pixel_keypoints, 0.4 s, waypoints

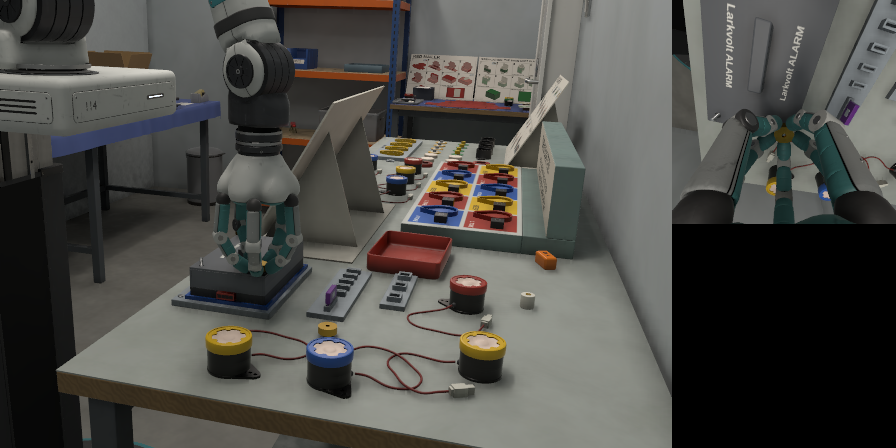R -104 51 888, -4 96 28, 57 25 -78, 20, tips 0 -18 146, 17 -5 145, 10 15 145, -11 14 145, -17 -5 145. Base. Camera 1168, 4 -96 -28

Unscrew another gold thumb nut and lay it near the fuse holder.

R422424499413554483431556516t500509495i488503493m493490494r507491494l510503495
